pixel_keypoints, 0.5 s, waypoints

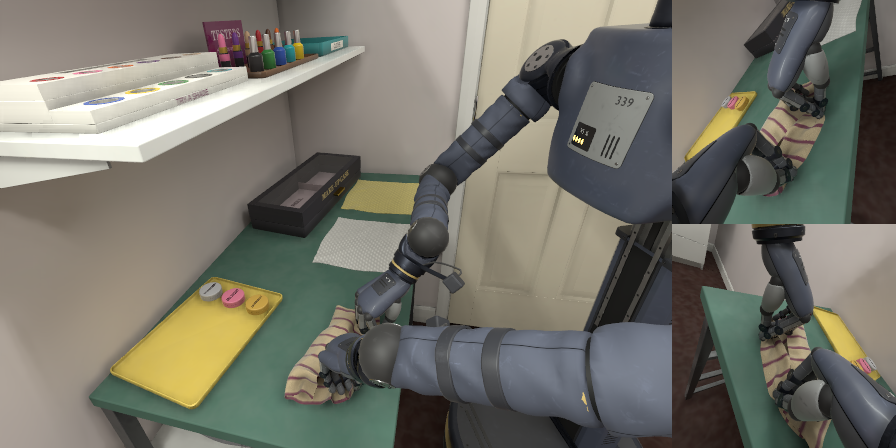R 83 223 699, 3 87 48, -92 21 -33, 0, tips 14 44 124, 20 49 125, 5 44 124, -12 47 122, -27 49 109. L 33 273 617, 4 85 52, 49 44 -75, 0, tips 15 -45 125, 23 -45 124, 4 -47 126, -13 -47 122, -28 -49 109. Base. Camera 1021, -6 -86 -50

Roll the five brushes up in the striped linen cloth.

R542594499545664499537669500t505527487i499483493m500495497r500501500l500500500 L516661498520739499514726499t504470485i496513493m500509495r500499500l500500500 B500500500
